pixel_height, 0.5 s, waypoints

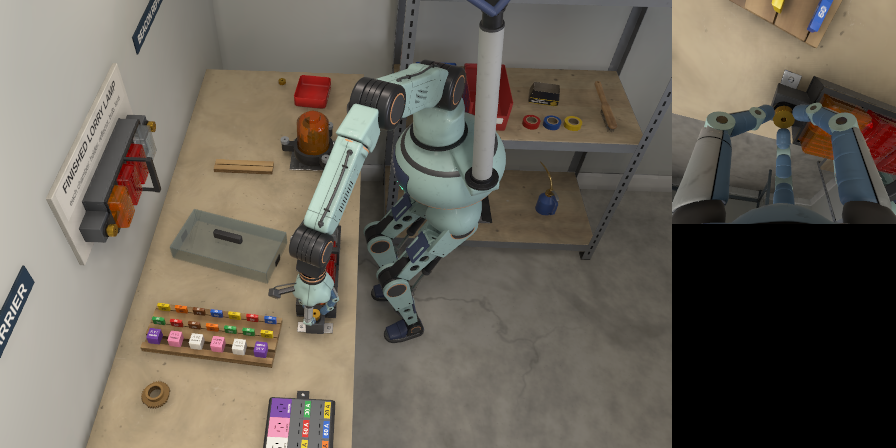R -50 1249 804, 0 100 0, 23 0 97, 26, tips 0 -21 146, 17 10 146, -19 10 146. Base. Camera 1323, 0 76 65, 100 0 0

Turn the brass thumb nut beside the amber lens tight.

R313310077500451500504t500499501i503502500m499501500 B500500500
